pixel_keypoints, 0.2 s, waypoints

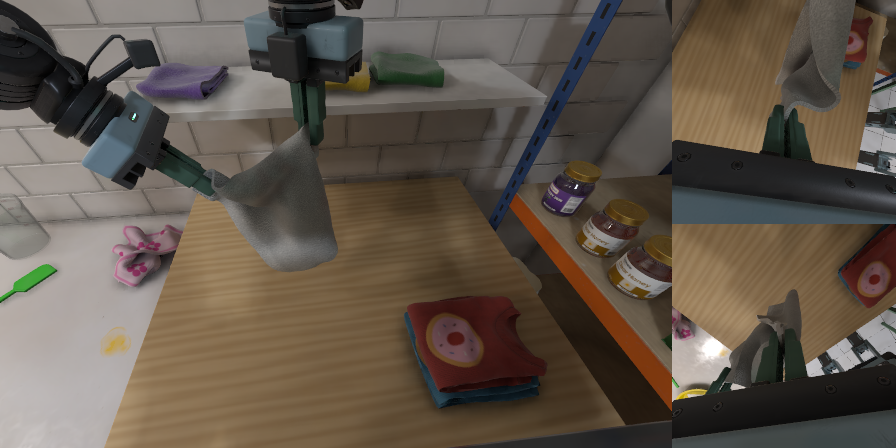R -31 -116 372, 1 71 71, 92 28 -29, 5. L -174 -55 397, 60 44 67, 24 69 -68, 3. Base. Head -6 45. Camera 1393, 0 -71 -70

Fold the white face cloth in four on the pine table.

R453203515458367511471371514 L250303442347425470349412463
